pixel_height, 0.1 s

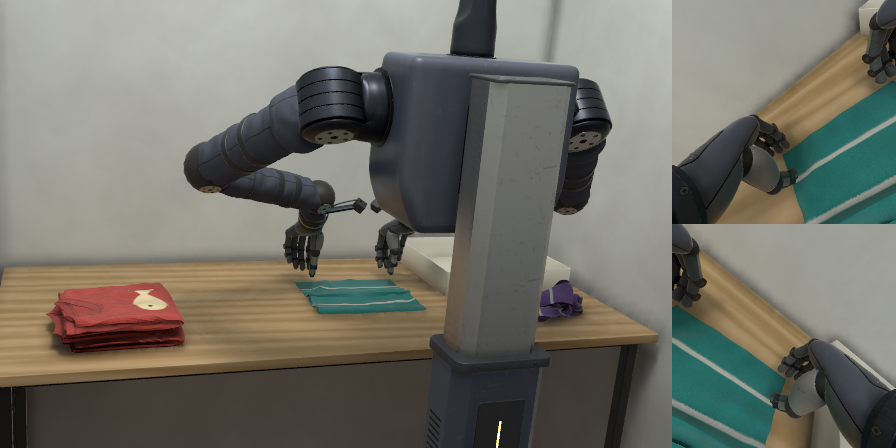R 164 562 1858, -4 100 0, -35 -1 94, 31, tips 15 24 125, 21 70 126, 4 70 125, -13 71 121, -27 72 110. L -20 562 1798, 3 100 2, 28 1 -96, 31, tips 15 -24 124, 21 -70 125, 4 -70 125, -12 -70 122, -28 -72 109. Base. Camera 610, 2 24 97, 100 -7 0

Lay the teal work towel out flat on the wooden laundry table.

R385265046501500500499t500500500i500499500m500501500r500500500l500500500 L308266047500500500499t500500500i500500500m500500500r500500500l500500501 B500500500
